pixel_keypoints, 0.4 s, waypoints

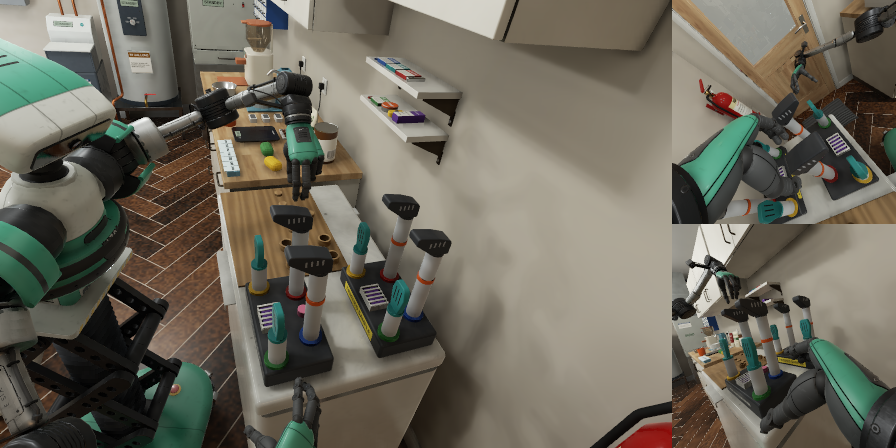R -108 332 676, -39 -18 90, 76 -61 21, 96, tips 15 -12 123, 21 106 124, 4 106 125, -13 107 122, -28 104 102. L -93 -86 856, -12 80 59, -34 -59 73, 59, tips 15 -9 124, 24 -84 126, 7 -84 126, -10 -40 63, -22 -40 57. Base. Camera 857, 12 -79 -60

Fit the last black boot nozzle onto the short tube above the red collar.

R459841500413805500464737501t500500500 L438348584433404578441430578t500500500i500500500m500500500r500500503l500500501 B499500500
